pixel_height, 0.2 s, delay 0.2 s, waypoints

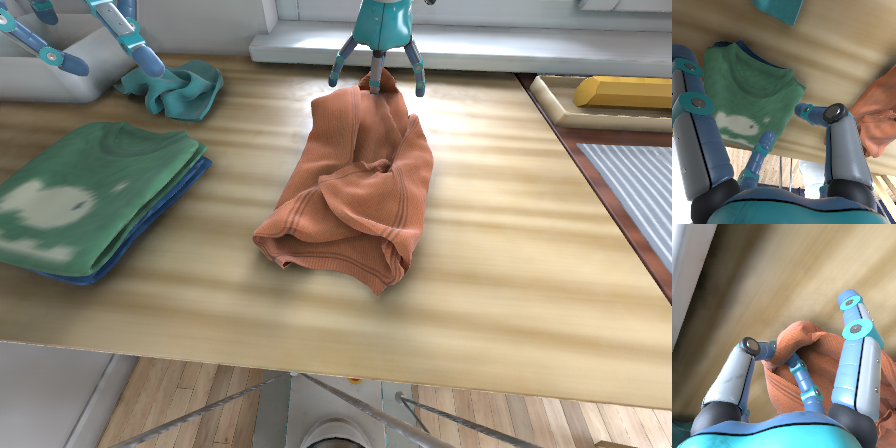R 69 211 429, 3 99 16, -21 16 -96, 0, tips 0 -5 120, 75 0 122, 0 6 119, -75 0 122. L -220 96 261, 0 100 -1, 58 1 82, 36, tips 0 25 123, 96 0 109, 0 -24 123, -93 0 111. Base. Head 0 56. Camera 240, 0 83 56, 100 0 0

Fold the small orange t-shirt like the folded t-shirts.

R375086025501500500500t500523481i500500500m500468468r500500500 L101049144500501500499t500500500i500500500m500500500r498500498 B500500500 E500498
